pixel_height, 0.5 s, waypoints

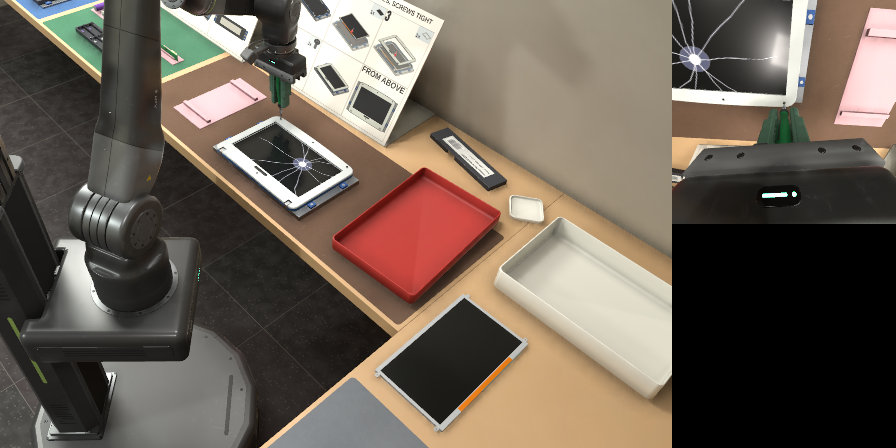R -81 818 1166, 0 100 -1, -79 0 61, 17. Base. Camera 900, 4 72 69, 100 -5 0

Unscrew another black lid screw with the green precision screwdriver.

R279097085500542500491 B500500500
